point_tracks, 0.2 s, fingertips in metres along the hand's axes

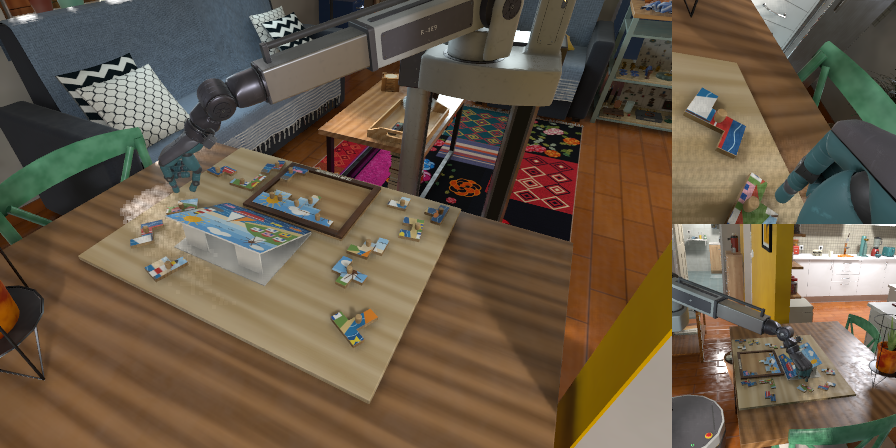R -360 -87 944, 0 78 63, -99 9 -11, 7, tips 15 29 122, 15 66 123, 6 36 87, -9 31 78, -19 32 70. Base. Camera 596, 0 -78 -63
0: (169.9, 140.2, 0.869)
1: (188.9, 185.9, 0.946)
2: (177.2, 186.8, 0.943)
3 thumb: (0.015, 0.029, 0.122)
4 index: (0.015, 0.066, 0.123)
5 middle: (0.006, 0.036, 0.087)
6 ring: (-0.009, 0.031, 0.078)
7 little: (-0.019, 0.032, 0.070)
base: (0.000, 0.000, 0.000)

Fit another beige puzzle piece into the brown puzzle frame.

0: (169.0, 142.4, 0.870)
1: (188.0, 187.8, 0.947)
2: (176.2, 188.6, 0.945)
4 index: (0.015, 0.067, 0.123)
6 ring: (-0.008, 0.031, 0.078)
7 little: (-0.018, 0.032, 0.071)
